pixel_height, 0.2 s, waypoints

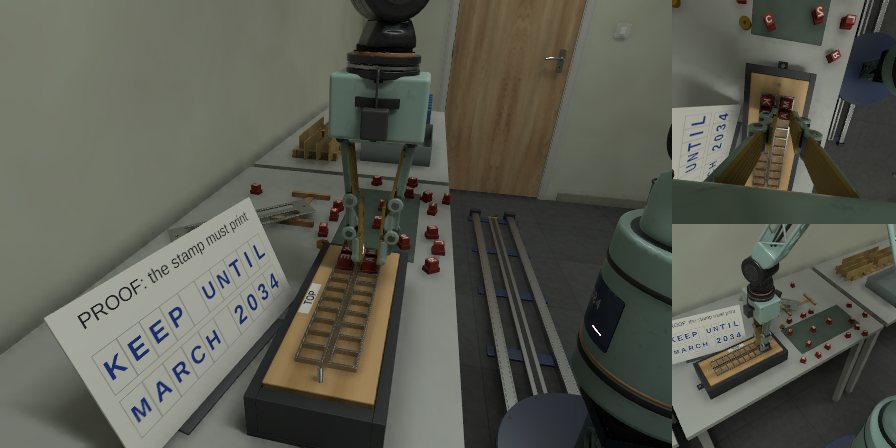R 59 296 546, 0 100 -1, 98 0 -21, 24. Base. Camera 413, 1 43 90, 100 -3 0

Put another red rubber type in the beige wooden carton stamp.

R363224134500480500500
